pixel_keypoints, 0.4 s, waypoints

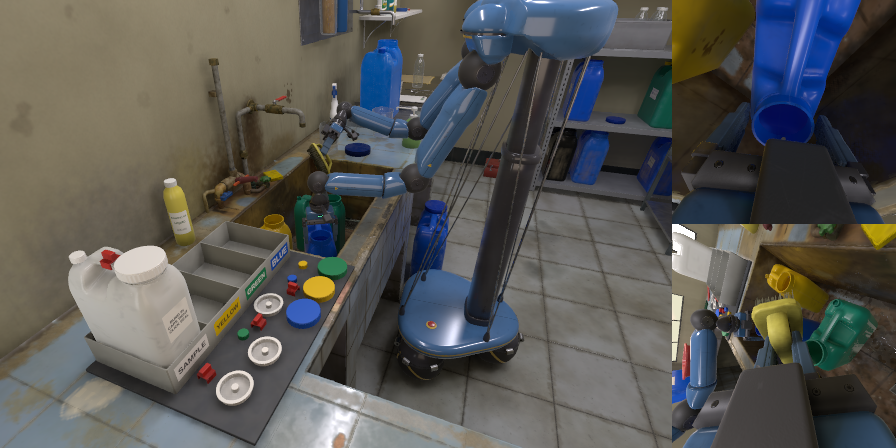R -54 -297 1550, -42 87 -27, -32 14 94, 24. L -56 51 1363, 1 85 52, 99 -8 12, 94. Base. Camera 1039, -1 -85 -53

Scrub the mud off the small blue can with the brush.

R498358500488391504485394496 L483475497
